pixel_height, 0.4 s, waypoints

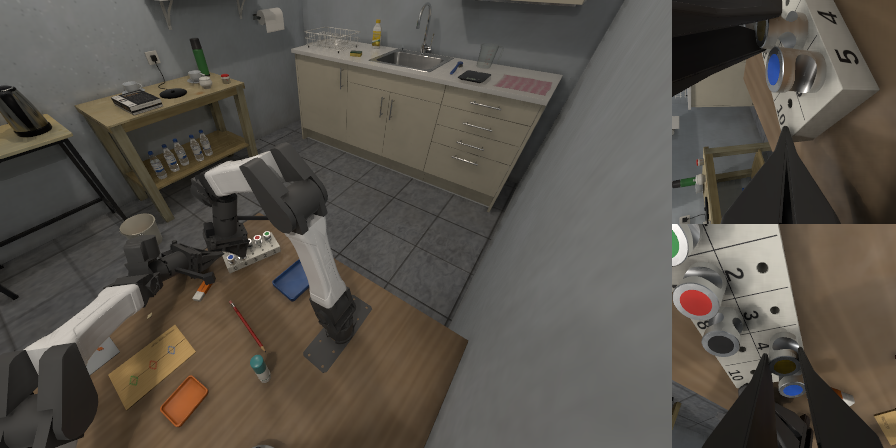R -268 596 496, -22 97 -13, 52 0 -86, 21. L -340 617 502, 42 40 81, -19 92 -36, 0. Camera 649, 0 70 71, 100 0 0

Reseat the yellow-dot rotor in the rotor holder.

R240245073501500501490 L219253031
